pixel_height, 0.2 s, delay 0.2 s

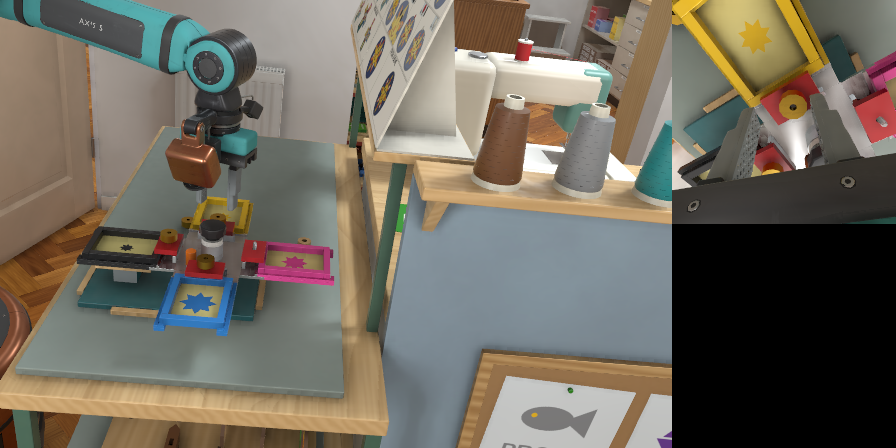R -139 483 977, 0 100 0, 95 0 -30, 43. Camera 620, 5 46 89, 99 -11 0

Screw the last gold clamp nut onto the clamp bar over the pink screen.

R208192131499374500500
